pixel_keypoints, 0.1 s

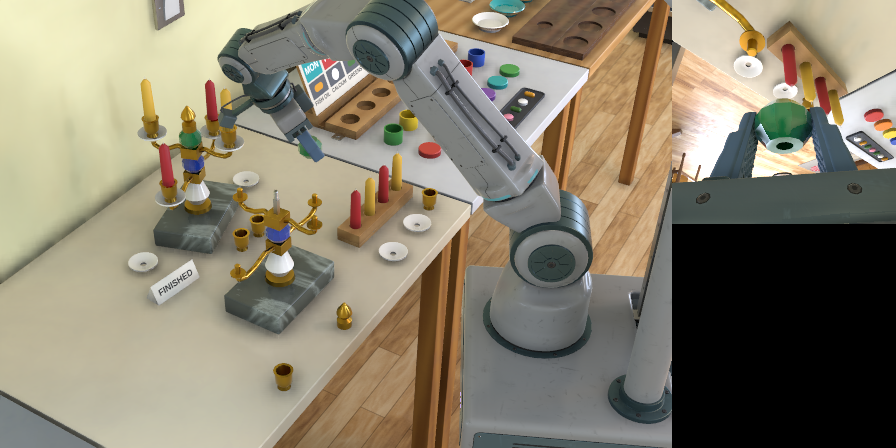R -43 -134 1714, 45 59 67, -36 -57 74, 40. Base. Camera 1153, -1 -80 -60

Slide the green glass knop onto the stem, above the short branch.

R432322473472401480457379476 B500500500
